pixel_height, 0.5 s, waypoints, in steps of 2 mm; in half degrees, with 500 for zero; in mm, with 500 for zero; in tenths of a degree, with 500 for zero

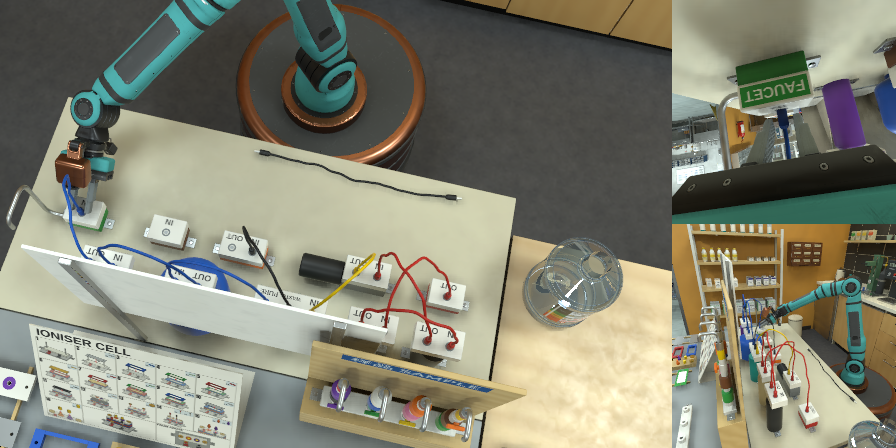R -497 1635 602, -19 50 -85, 98 1 -21, 27. Base. Camera 2494, 5 94 33, 100 -5 0

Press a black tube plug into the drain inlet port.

R092180440520473521500 B499500500
